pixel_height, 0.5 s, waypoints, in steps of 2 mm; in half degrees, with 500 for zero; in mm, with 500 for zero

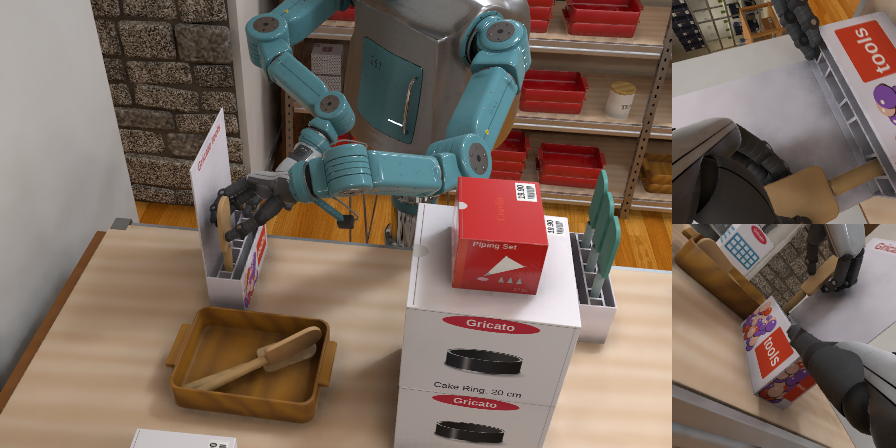R -101 884 1094, -29 92 -27, -54 -39 -75, 29, tips 56 104 74, 27 143 98, 4 152 103. L -173 744 886, -73 50 -46, 53 0 -85, 26, tips 15 -27 124, 21 -67 125, 4 -67 125. Camera 2041, 0 64 77, 100 0 0

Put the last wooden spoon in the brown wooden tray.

R282213576502500499498t500500500i500499499m500499502 L226226649500500500485t500491500i500507500m500509500
